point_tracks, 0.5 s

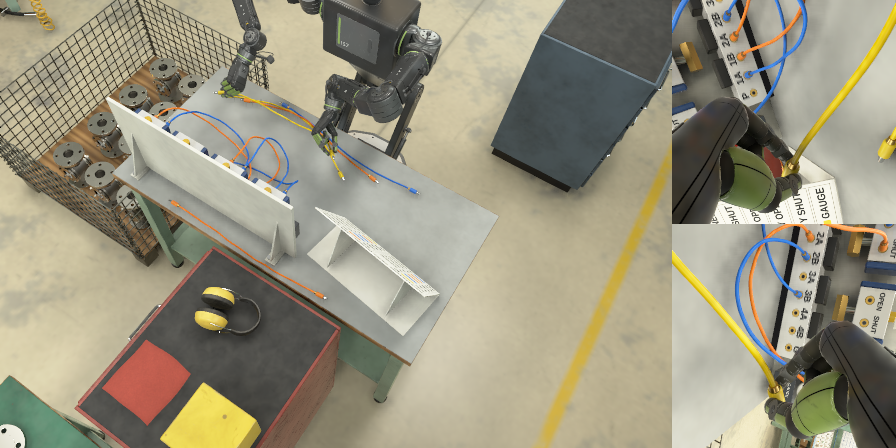R -407 -478 2072, -77 35 53, 16 91 -37, 4, tips 16 32 124, 16 57 126, 7 45 62, -10 43 56, -22 42 50. L -19 -253 1975, 36 91 20, 93 -35 -8, 3, tips 14 -33 125, 16 -58 126, 6 -45 63, -10 -43 56, -22 -42 50. Base. Camera 2550, 3 -48 -88
0: (245.6, 75.0, 2.008)
1: (222.7, 88.6, 2.076)
2: (223.3, 94.0, 2.067)
3: (0.016, 0.032, 0.124)
4: (0.016, 0.057, 0.126)
5: (0.007, 0.045, 0.062)
6: (-0.010, 0.043, 0.056)
7: (-0.022, 0.042, 0.050)
10: (316.9, 117.0, 1.951)
11: (332.7, 148.6, 1.974)
12: (326.5, 151.0, 1.976)
13: (0.014, -0.033, 0.125)
14: (0.016, -0.058, 0.126)
15: (0.006, -0.045, 0.063)
16: (-0.010, -0.043, 0.056)
17: (-0.022, -0.042, 0.050)
base: (0.000, 0.000, 0.000)

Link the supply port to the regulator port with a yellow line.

0: (251.3, 87.2, 1.927)
1: (227.0, 105.3, 1.986)
2: (229.1, 110.0, 1.981)
3: (0.019, 0.054, 0.117)
4: (0.020, 0.038, 0.118)
6: (-0.010, 0.043, 0.055)
10: (319.3, 124.2, 1.925)
11: (328.1, 159.1, 1.942)
12: (322.6, 159.9, 1.949)
13: (0.016, -0.056, 0.116)
14: (0.020, -0.036, 0.117)
16: (-0.010, -0.042, 0.056)
